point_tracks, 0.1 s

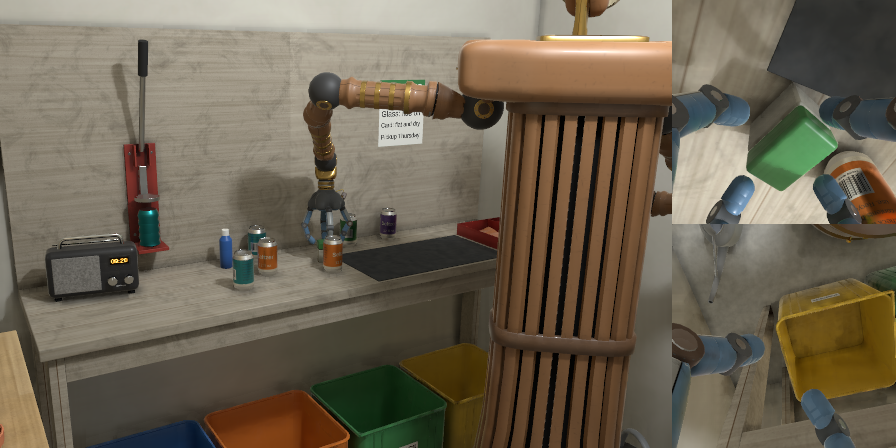R 812 142 2373, -1 97 26, -87 -14 47, 50, tips 0 -35 179, 146 0 158, 0 35 179, -146 0 157. L -33 53 2347, 1 99 16, 99 -4 17, 81, tips 0 51 179, 50 0 179, 0 -50 179, -50 0 179. Base. Camera 739, 1 -97 -26
0: (561.6, 230.2, 2.342)
1: (568.2, 263.6, 2.357)
2: (548.4, 260.4, 2.389)
3: (0.000, -0.035, 0.179)
4: (0.146, 0.000, 0.158)
5: (0.000, 0.035, 0.179)
6: (-0.146, 0.000, 0.157)
10: (325.4, 204.5, 2.328)
11: (339.7, 237.0, 2.355)
12: (311.8, 238.2, 2.339)
13: (0.000, 0.051, 0.179)
14: (0.050, 0.000, 0.179)
15: (0.000, -0.050, 0.179)
16: (-0.050, 0.000, 0.179)
base: (0.000, 0.000, 0.000)

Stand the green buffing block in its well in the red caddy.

0: (561.7, 230.2, 2.342)
1: (568.2, 263.6, 2.357)
2: (548.5, 260.4, 2.389)
3: (0.000, -0.034, 0.179)
10: (325.4, 207.7, 2.331)
11: (339.6, 240.2, 2.358)
12: (311.8, 241.2, 2.341)
14: (0.049, 0.000, 0.179)
15: (0.000, -0.051, 0.179)
